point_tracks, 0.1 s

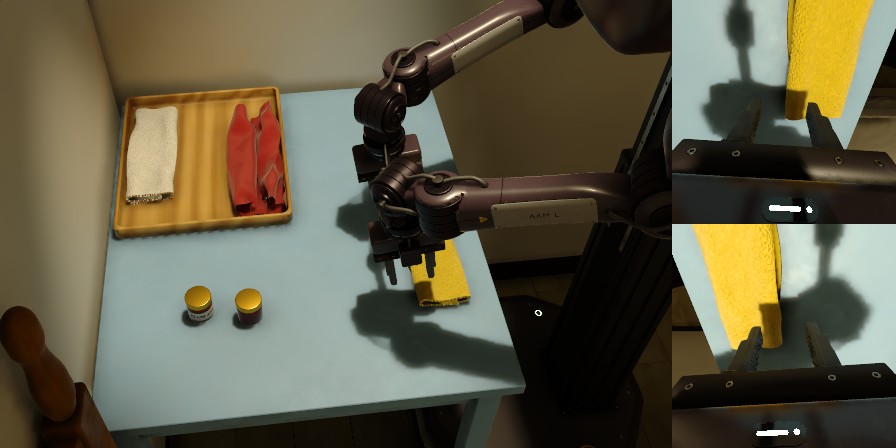R 102 -50 1346, 15 64 76, -98 19 4, 49. L 123 80 1233, 16 63 76, 98 -19 -4, 51. Base. Camera 1039, 0 -66 -75
0: (384.9, 147.1, 1.255)
1: (410.9, 191.3, 1.345)
2: (373.0, 198.8, 1.347)
10: (404.0, 225.4, 1.142)
11: (431.7, 267.6, 1.231)
12: (389.2, 275.8, 1.234)
base: (0.000, 0.000, 0.000)

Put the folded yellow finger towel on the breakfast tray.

0: (384.4, 147.1, 1.255)
1: (408.7, 192.1, 1.344)
2: (372.3, 198.9, 1.346)
10: (403.4, 224.6, 1.141)
11: (429.0, 267.4, 1.231)
12: (388.2, 274.8, 1.234)
